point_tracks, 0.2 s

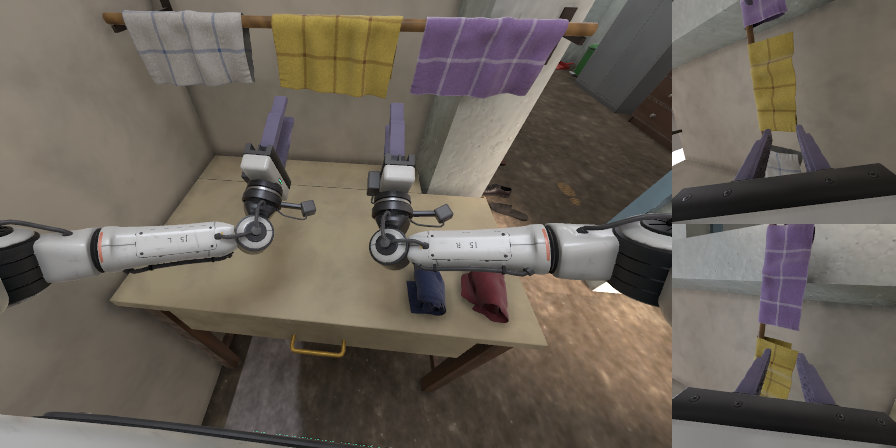R 114 -202 496, 9 -95 31, 4 32 95, 48. L -105 -224 512, 14 -95 29, 7 31 95, 44. Base. Head 6 49. Camera 1341, 0 -66 -75
0: (391.8, 174.2, 0.459)
1: (396.2, 107.3, 0.464)
2: (389.9, 131.6, 0.528)
10: (270.4, 164.3, 0.477)
11: (287.3, 123.2, 0.543)
12: (278.7, 100.2, 0.482)
base: (0.000, 0.000, 0.000)
head: (0.099, 0.850)

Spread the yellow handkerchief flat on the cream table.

0: (385.3, 170.2, 0.470)
1: (390.4, 102.8, 0.467)
2: (385.2, 124.3, 0.529)
10: (271.1, 161.1, 0.488)
11: (285.2, 116.8, 0.545)
12: (276.3, 95.6, 0.482)
